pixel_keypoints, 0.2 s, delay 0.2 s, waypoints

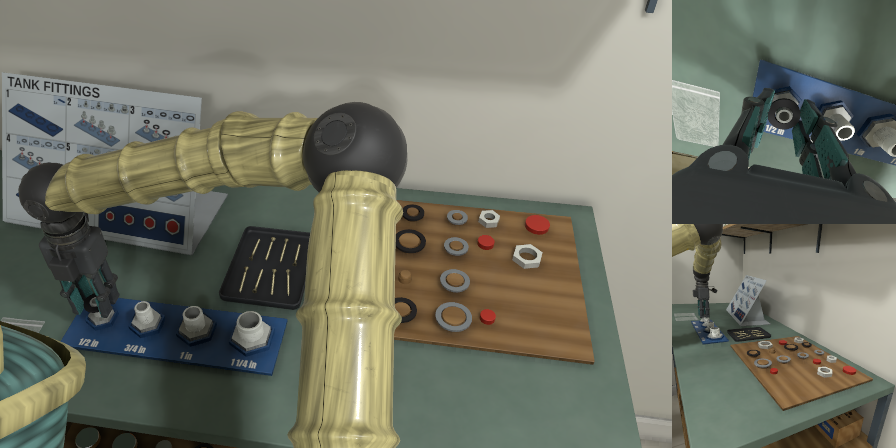R -409 125 1068, 1 74 67, 99 10 -12, 36. Base. Camera 869, -1 -74 -67

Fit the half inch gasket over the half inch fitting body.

R240538505247610504275615505 B500500500
